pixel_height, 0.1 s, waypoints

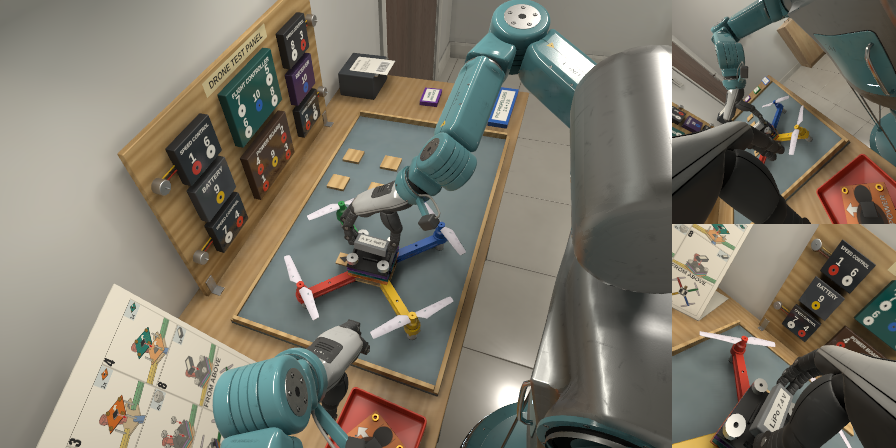R -8 657 527, -10 99 -9, -93 -6 37, 57, tips 16 10 124, 24 82 125, 6 81 125. L -55 595 238, 0 100 0, -40 0 -92, 96, tips 15 12 123, 21 -104 125, 4 -106 125. Base. Camera 778, -8 75 66, 99 11 0

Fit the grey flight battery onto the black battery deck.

R370241117500500500486t501517499i499493500m500491499 L344382182t500500500i500499500m500501500 B500500500
